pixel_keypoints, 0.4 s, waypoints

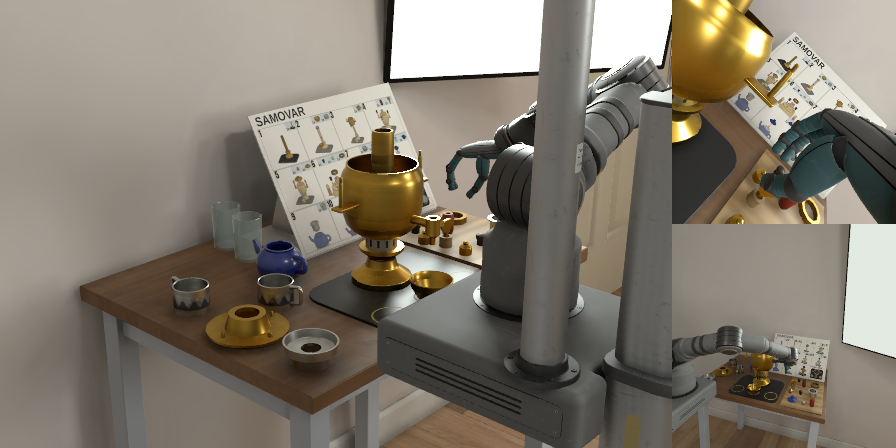R 237 -67 1840, -26 87 41, -78 -44 44, 24, tips 13 21 104, 20 57 105, 5 58 105. Base. Camera 730, -1 -94 -35

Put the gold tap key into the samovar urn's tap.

R622394544618484545599468548t500500500i500500500m500500500
